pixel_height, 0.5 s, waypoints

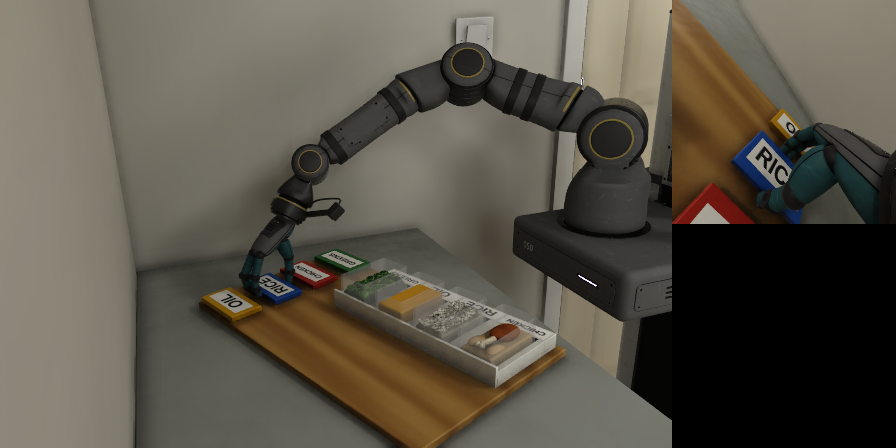R -130 441 931, -1 100 1, -77 0 -64, 52, tips 13 6 105, 18 70 105, 4 71 105. Base. Camera 467, -2 34 94, 100 5 0

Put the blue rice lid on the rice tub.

R283267065500484500484t501521498i500486499m500491499
